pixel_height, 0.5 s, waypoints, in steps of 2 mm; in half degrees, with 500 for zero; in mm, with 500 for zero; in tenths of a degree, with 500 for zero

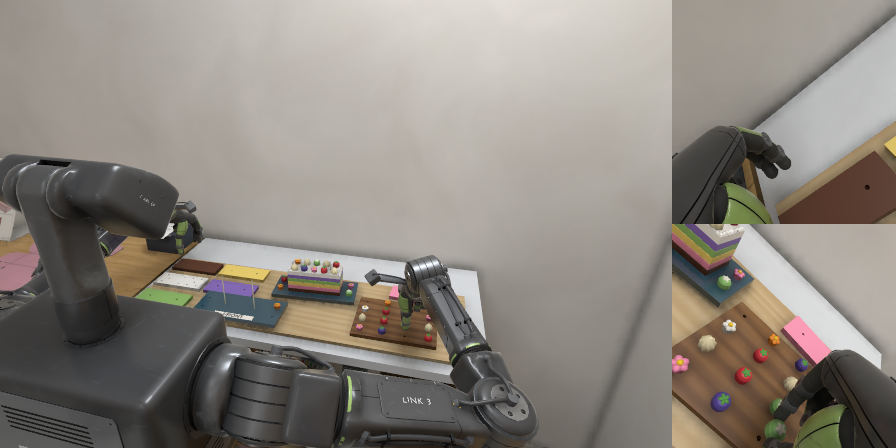R 170 616 795, -1 100 0, 8 0 100, 7, tips 15 31 125, 16 61 126, 7 44 70, -10 41 63, -21 39 57. L -452 591 1132, 0 100 0, -26 0 -97, 69, tips 15 -5 124, 24 -88 125, 6 -89 125, -10 -40 66, -21 -39 60. Base. Camera 1536, 0 42 91, 100 -1 0

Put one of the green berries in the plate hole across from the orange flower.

R336290485500500500493t501504499i501495499m500500500r500500500l500500500 L188243472500500500501t500501500i500499500m500500500r500500500l501500500 B500500500
